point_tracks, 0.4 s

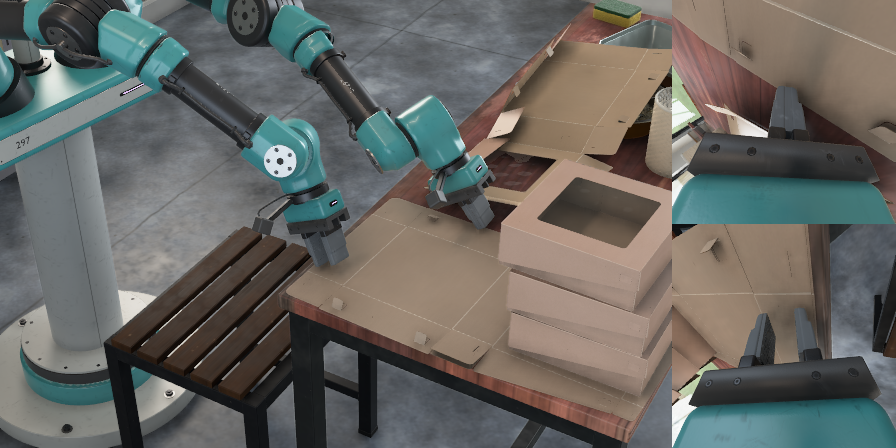R -10 51 1800, 33 92 21, -70 8 71, 26. L 252 -11 1894, 53 82 23, -66 22 72, 0. Camera 1835, -2 -82 -57
0: (304.8, 185.8, 1.774)
1: (339.0, 253.2, 1.783)
2: (319.5, 255.0, 1.816)
10: (446.7, 158.5, 1.866)
11: (477.4, 217.9, 1.901)
12: (486.2, 215.3, 1.887)

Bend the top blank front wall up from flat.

0: (302.5, 187.0, 1.780)
1: (336.8, 254.2, 1.789)
2: (317.4, 255.9, 1.822)
10: (443.4, 159.4, 1.870)
11: (474.4, 218.5, 1.906)
12: (483.2, 215.8, 1.891)
